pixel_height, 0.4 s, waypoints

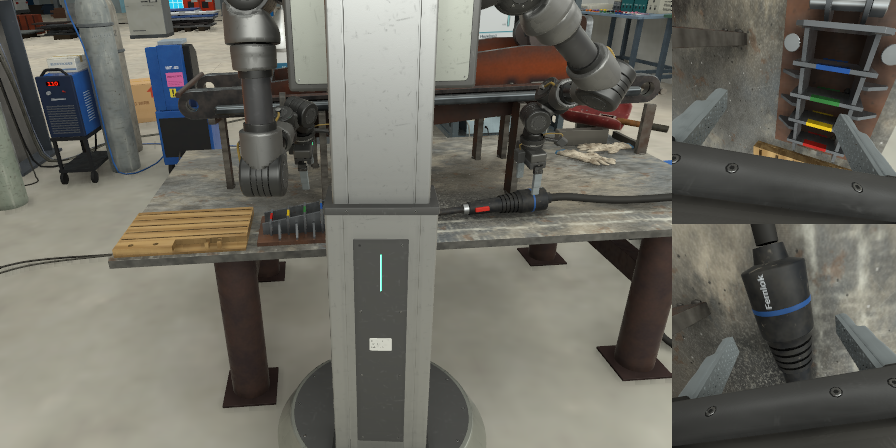R 567 573 1490, 6 99 15, 11 14 -98, 100. L -101 504 1452, 3 94 34, -8 34 -94, 110. Base. Camera 678, -1 42 91, 100 4 0

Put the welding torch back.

R526179113500500500500 L307171174 B500500500
